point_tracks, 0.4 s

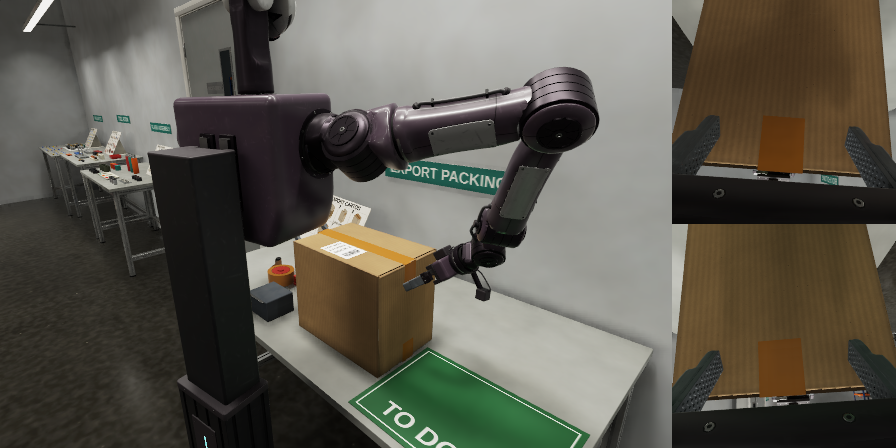R 222 138 1001, -49 41 77, -76 23 -61, 110. L -77 37 1335, 54 76 -38, 75 -23 62, 110. Base. Camera 725, -3 -95 -32
0: (457.3, 261.2, 0.910)
1: (438.1, 269.5, 1.041)
2: (406.2, 285.8, 0.962)
10: (294.4, 207.7, 1.380)
11: (326.8, 229.4, 1.375)
12: (296.4, 238.8, 1.295)
base: (0.000, 0.000, 0.000)

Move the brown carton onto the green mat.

0: (445.1, 267.6, 0.943)
1: (428.1, 274.9, 1.074)
2: (396.3, 291.0, 0.995)
10: (302.3, 217.0, 1.362)
11: (335.2, 239.0, 1.356)
12: (304.7, 249.3, 1.277)
